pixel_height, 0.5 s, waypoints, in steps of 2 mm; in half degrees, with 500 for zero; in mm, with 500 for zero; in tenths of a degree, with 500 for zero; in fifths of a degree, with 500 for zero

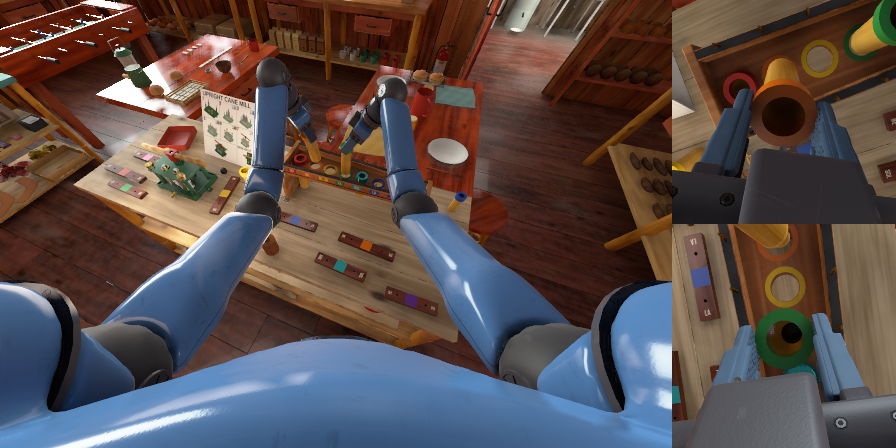R 41 501 640, -48 86 19, 38 0 93, 44. L -94 459 649, 24 91 35, 60 15 -79, 47. Base. Head 0 57. Camera 1604, 0 84 54, 100 0 0

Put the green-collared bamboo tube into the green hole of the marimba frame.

R346159518500500500490 L307132573500500500490 B500500500
